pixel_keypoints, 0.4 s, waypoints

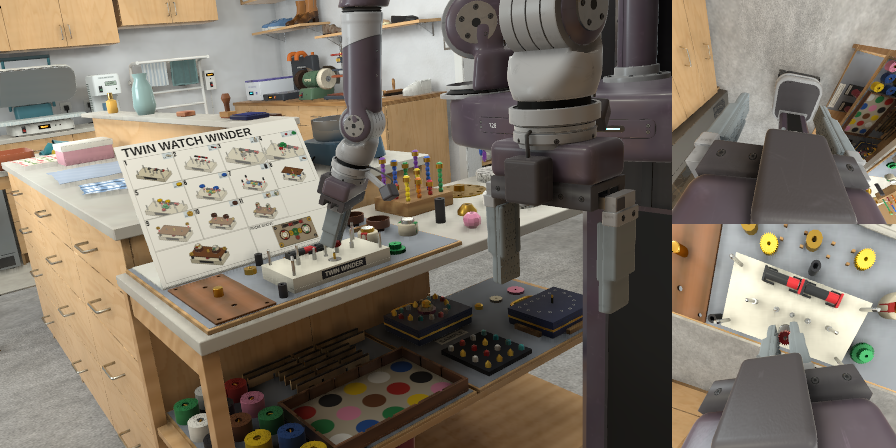R -8 25 1131, -24 88 40, 42 -28 86, 18. L 191 49 529, 11 96 26, -60 -15 79, 94. Base. Camera 401, -10 -96 -26

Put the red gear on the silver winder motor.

R511433499492522506497518493 L716377500664562500780605500
